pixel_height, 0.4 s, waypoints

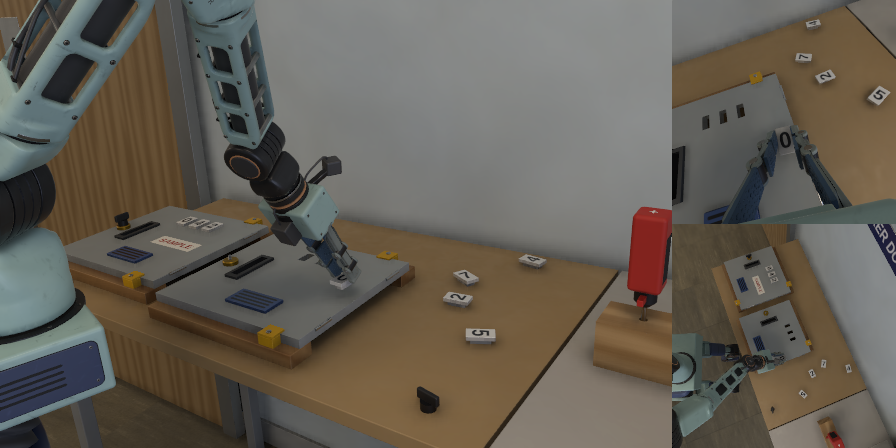R -23 440 989, 36 84 41, 75 -1 -66, 25. Base. Camera 533, -3 34 94, 100 7 0

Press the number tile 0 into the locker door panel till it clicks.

R294243088500491500491
